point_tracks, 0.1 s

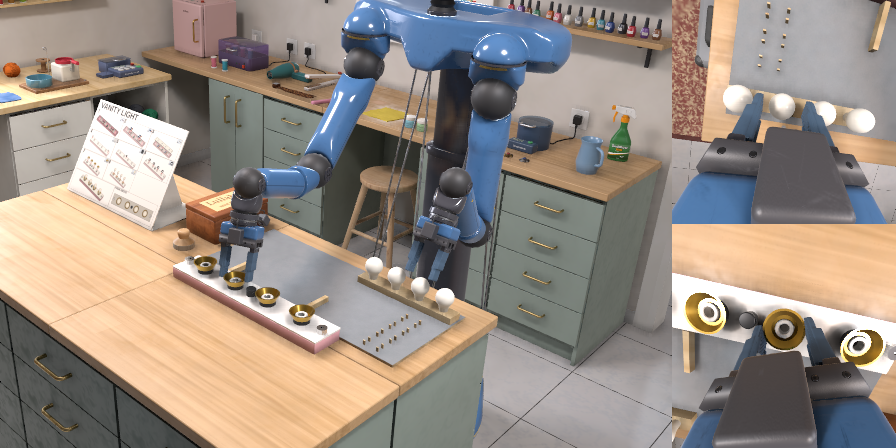R -241 121 1916, -15 98 11, -94 -18 28, 56. L 205 112 1890, -35 94 4, -75 -31 58, 57. Base. Camera 999, 4 -90 -43
0: (242.2, 224.4, 1.903)
1: (249.7, 276.3, 1.905)
2: (221.0, 270.2, 1.926)
10: (439.2, 222.8, 1.886)
11: (408.3, 264.5, 1.913)
12: (434.6, 275.5, 1.868)
base: (0.000, 0.000, 0.000)

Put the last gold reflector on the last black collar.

0: (242.1, 224.9, 1.903)
1: (251.7, 277.3, 1.904)
2: (218.9, 270.3, 1.928)
10: (439.2, 222.9, 1.886)
11: (408.2, 264.6, 1.913)
12: (434.5, 275.6, 1.868)
